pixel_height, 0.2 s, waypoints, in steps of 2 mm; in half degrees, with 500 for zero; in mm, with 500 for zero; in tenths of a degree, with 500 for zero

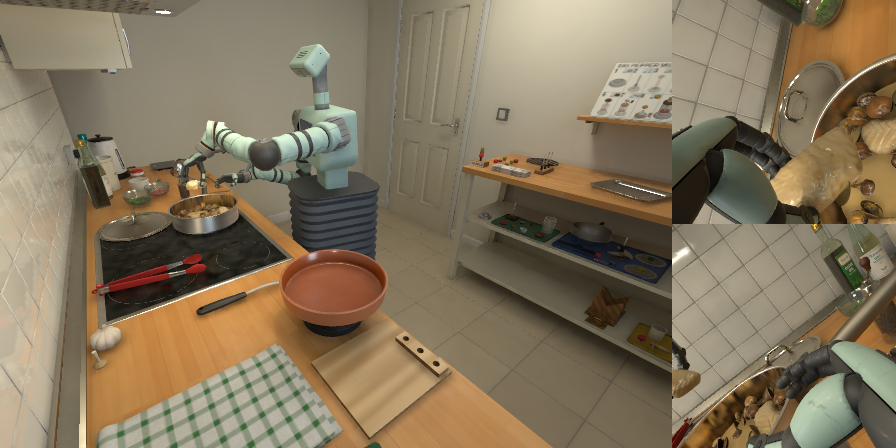R -478 435 1285, 1 11 -99, -100 0 -1, 46, tips 13 10 104, 17 68 105, 3 69 105. L -517 364 1088, 0 96 -29, 100 0 2, 34, tips 13 -13 105, 18 -59 106, 3 -61 106. Base. Camera 1437, 0 44 90, 100 1 0

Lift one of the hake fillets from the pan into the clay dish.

R224184501500500500501t500500500 L194183537500482500485t500493500i500504499m500503499 B500500500
